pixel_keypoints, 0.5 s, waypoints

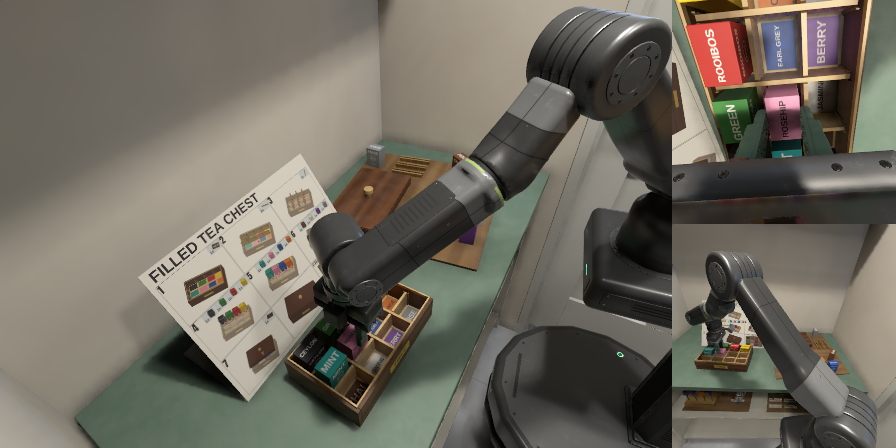R 29 200 674, 11 76 64, 80 32 -51, 32. Base. Camera 667, -11 -76 -64

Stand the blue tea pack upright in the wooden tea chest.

R508593491499644497529670486 B500500500
